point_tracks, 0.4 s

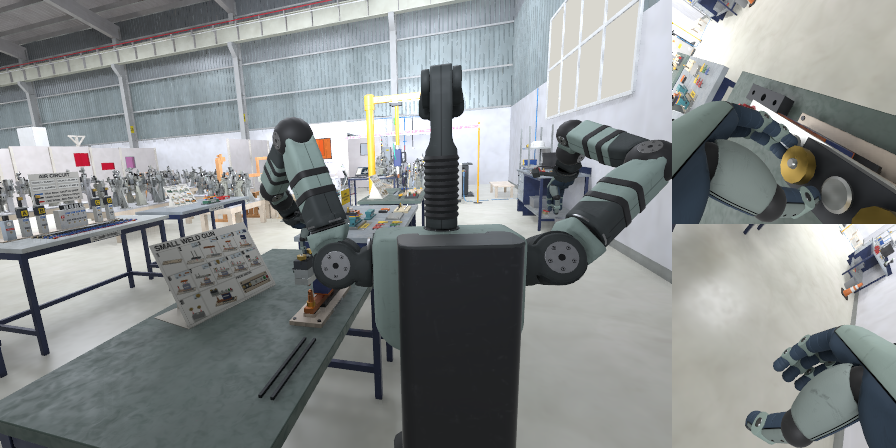R 678 -46 1090, 7 98 20, 34 -21 92, 40, tips 12 13 104, 18 66 105, 4 66 105, -10 67 102. L -84 82 1142, 6 98 19, -60 19 -78, 36, tips 12 -15 104, 20 -64 106, 5 -64 106, -8 -34 55. Base. Camera 518, -6 -98 -19
0: (554.9, 169.5, 1.066)
1: (555.2, 210.0, 1.062)
2: (550.7, 206.7, 1.117)
3: (0.012, 0.013, 0.104)
4: (0.018, 0.066, 0.105)
5: (0.004, 0.066, 0.105)
6: (-0.010, 0.067, 0.102)
10: (306.4, 211.8, 1.119)
11: (303.5, 250.2, 1.120)
12: (314.8, 246.0, 1.164)
13: (0.012, -0.015, 0.104)
14: (0.020, -0.064, 0.106)
15: (0.005, -0.064, 0.106)
16: (-0.008, -0.034, 0.055)
base: (0.000, 0.000, 0.000)

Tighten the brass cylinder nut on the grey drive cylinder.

0: (555.1, 169.5, 1.066)
1: (555.5, 210.1, 1.062)
2: (550.8, 206.8, 1.118)
3: (0.013, 0.014, 0.104)
4: (0.017, 0.066, 0.105)
6: (-0.010, 0.066, 0.102)
10: (306.6, 211.7, 1.119)
11: (311.0, 250.1, 1.115)
12: (308.5, 246.0, 1.169)
13: (0.013, -0.014, 0.104)
